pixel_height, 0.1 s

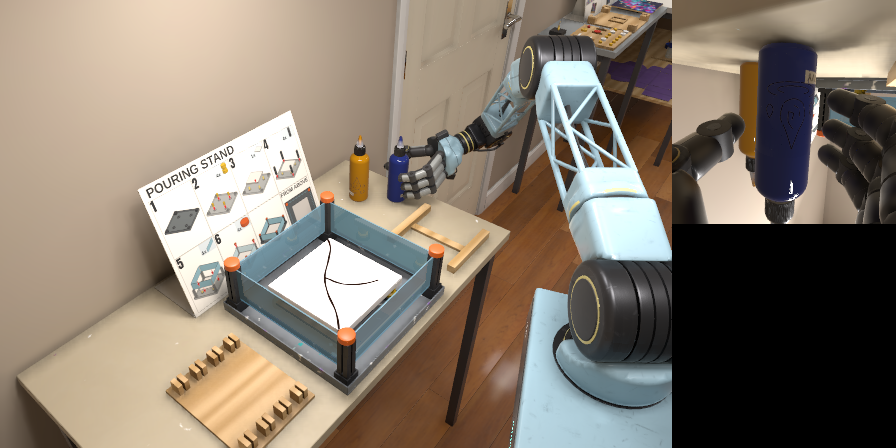R 169 823 1248, -89 31 -33, 35 1 -94, 74, tips 0 -50 176, 30 48 178, 0 48 178, -30 48 178. Base. Camera 897, 0 62 78, 100 0 0

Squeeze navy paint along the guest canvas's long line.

R399173074499500501482t500510500i500490500m500490500r500490500 B500500500
